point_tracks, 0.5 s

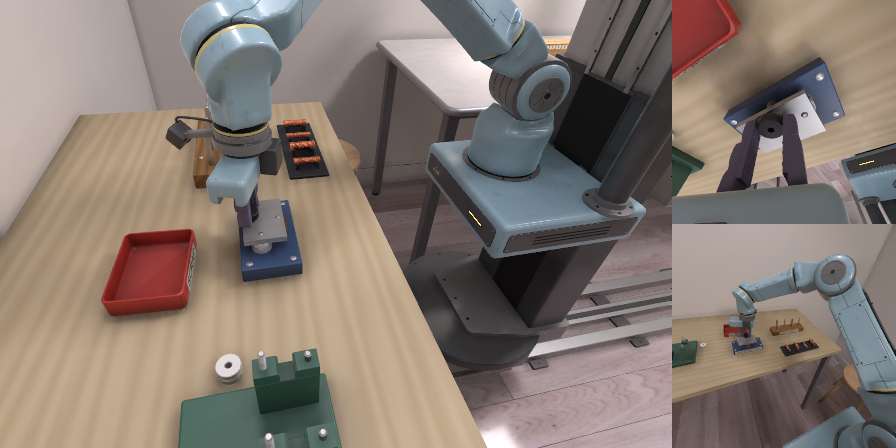R -115 -27 523, -5 76 64, 10 -64 76, 25. Base. Camera 384, 4 -76 -64
0: (239.7, 119.9, 0.445)
1: (245.2, 213.1, 0.505)
2: (253.9, 193.3, 0.540)
base: (0.000, 0.000, 0.000)

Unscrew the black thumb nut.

0: (233.6, 118.1, 0.443)
1: (246.3, 208.8, 0.509)
2: (242.9, 194.4, 0.533)
